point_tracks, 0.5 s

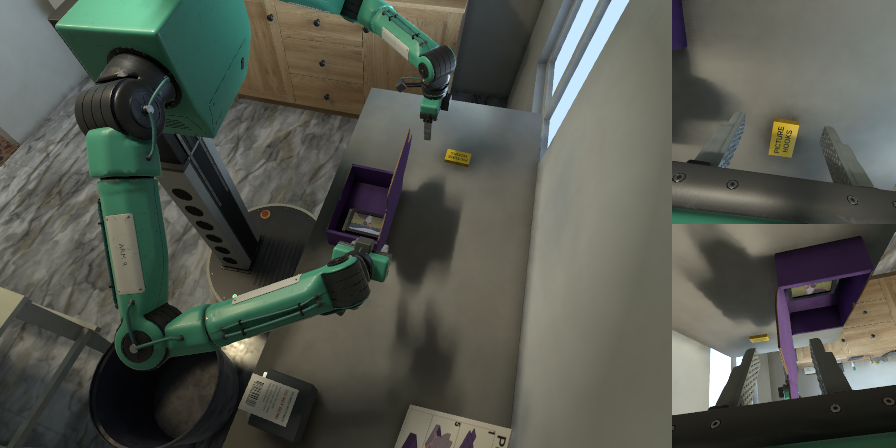R 79 51 873, 30 -24 92, -94 -24 24, 51. L 281 -289 1153, 14 53 84, 37 -81 45, 76. Base. Camera 1812, -9 -51 -85
0: (357.3, 264.2, 0.762)
1: (385.9, 250.1, 0.864)
2: (355.4, 242.1, 0.881)
10: (433.3, 91.6, 1.052)
11: (434.5, 113.6, 1.174)
12: (426.2, 136.3, 1.131)
base: (0.000, 0.000, 0.000)

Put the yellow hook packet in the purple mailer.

0: (357.1, 264.5, 0.762)
1: (385.8, 250.3, 0.864)
2: (355.3, 242.3, 0.881)
10: (468.5, 103.3, 1.050)
11: (464.3, 123.9, 1.173)
12: (457.1, 146.3, 1.132)
